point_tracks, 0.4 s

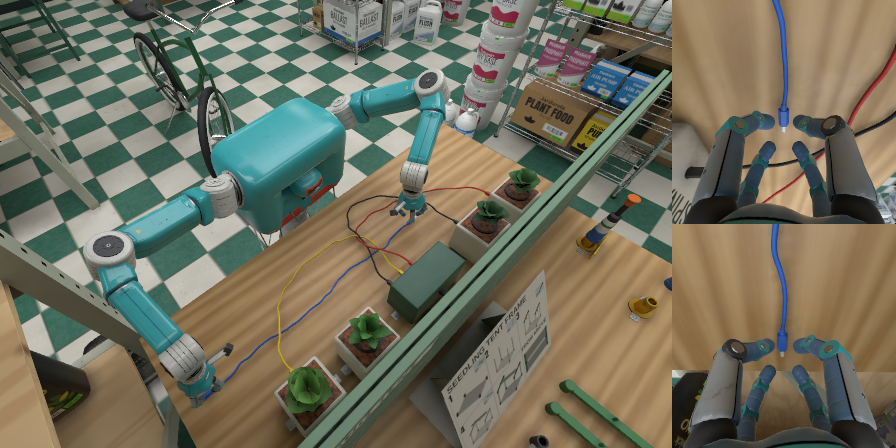R -334 416 839, -8 67 74, -4 74 -67, 32, tips 0 -23 123, 23 0 123, 0 23 123, -23 0 123. L 259 -37 1149, 15 51 85, -99 4 14, 32, tips 0 23 123, 23 0 123, 0 -23 123, -23 0 123. Base. Camera 1791, -3 -59 -80
0: (192.1, 371.0, 0.751)
1: (206.4, 376.2, 0.857)
2: (200.2, 398.4, 0.822)
3: (0.000, -0.023, 0.123)
4: (0.023, 0.000, 0.123)
5: (0.000, 0.023, 0.123)
6: (-0.023, 0.000, 0.123)
10: (411.4, 192.2, 1.047)
11: (402.1, 212.8, 1.153)
12: (417.3, 212.1, 1.145)
13: (0.000, 0.023, 0.123)
14: (0.023, 0.000, 0.123)
15: (0.000, -0.023, 0.123)
16: (-0.023, 0.000, 0.123)
base: (0.000, 0.000, 0.000)

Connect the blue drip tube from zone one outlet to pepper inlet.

0: (195.8, 374.2, 0.776)
1: (209.3, 378.9, 0.882)
2: (203.3, 400.5, 0.847)
3: (0.000, -0.023, 0.124)
6: (-0.023, 0.000, 0.124)
10: (410.6, 198.4, 1.074)
11: (401.3, 218.1, 1.179)
12: (416.3, 217.5, 1.172)
13: (0.000, 0.022, 0.123)
14: (0.023, 0.000, 0.124)
15: (0.000, -0.023, 0.124)
16: (-0.024, 0.000, 0.124)
